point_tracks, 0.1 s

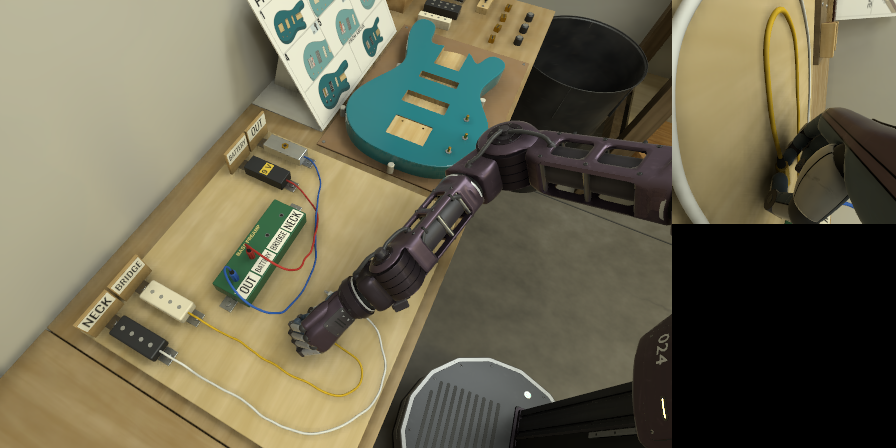R -60 172 658, -66 12 74, -40 78 -48, 3, tips 14 28 90, 15 49 91, 5 36 62, -8 34 55, -18 33 50. Base. Camera 656, 1 -51 -86
0: (348.5, 333.7, 0.568)
1: (302.1, 320.8, 0.663)
2: (296.1, 333.2, 0.652)
3: (0.014, 0.028, 0.090)
4: (0.015, 0.049, 0.091)
5: (0.005, 0.036, 0.062)
6: (-0.008, 0.034, 0.055)
7: (-0.018, 0.033, 0.050)
base: (0.000, 0.000, 0.000)

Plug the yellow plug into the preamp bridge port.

0: (352.0, 329.9, 0.550)
1: (304.3, 319.1, 0.645)
2: (298.6, 330.1, 0.635)
3: (0.016, 0.035, 0.086)
4: (0.017, 0.042, 0.087)
5: (0.005, 0.036, 0.059)
6: (-0.008, 0.034, 0.053)
7: (-0.017, 0.033, 0.048)
